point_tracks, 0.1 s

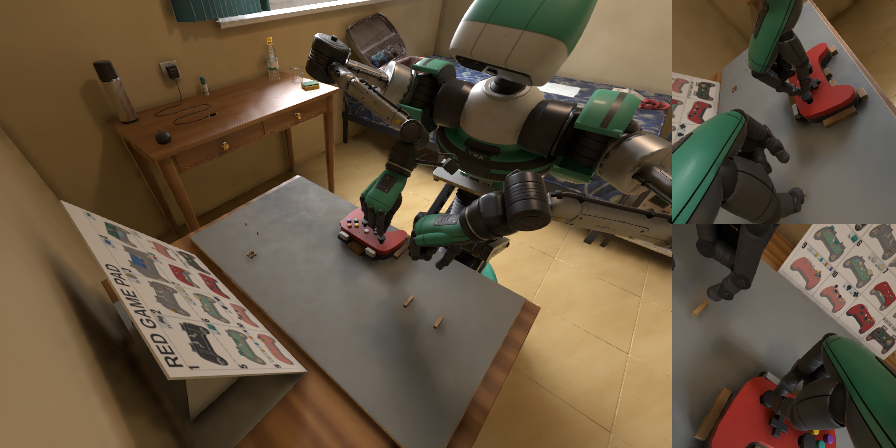R 109 14 703, 2 74 67, -69 49 -53, 0, tips 14 43 124, 16 54 126, 7 44 67, -10 42 59, -22 41 54. L 183 68 589, 2 74 67, 83 36 -43, 17, tips 15 -25 124, 16 -70 125, 6 -44 74, -10 -41 66, -21 -40 60. Base. Camera 564, -2 -74 -67
0: (386.4, 187.0, 0.623)
1: (384.0, 227.0, 0.708)
2: (378.8, 231.3, 0.698)
3: (0.014, 0.043, 0.124)
4: (0.016, 0.054, 0.126)
5: (0.007, 0.044, 0.067)
6: (-0.010, 0.042, 0.059)
7: (-0.022, 0.041, 0.054)
10: (441.0, 210.6, 0.509)
11: (437.0, 261.6, 0.582)
12: (419.0, 253.9, 0.597)
13: (0.015, -0.025, 0.124)
14: (0.016, -0.070, 0.125)
15: (0.006, -0.044, 0.074)
16: (-0.010, -0.041, 0.066)
17: (-0.021, -0.040, 0.060)
base: (0.000, 0.000, 0.000)

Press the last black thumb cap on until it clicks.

0: (386.1, 190.2, 0.627)
1: (383.8, 229.6, 0.712)
2: (378.6, 233.9, 0.702)
3: (0.015, 0.048, 0.123)
4: (0.017, 0.049, 0.125)
5: (0.007, 0.044, 0.066)
6: (-0.011, 0.042, 0.059)
7: (-0.021, 0.041, 0.053)
10: (441.0, 210.4, 0.510)
11: (436.9, 261.4, 0.582)
12: (418.9, 253.7, 0.598)
14: (0.015, -0.070, 0.125)
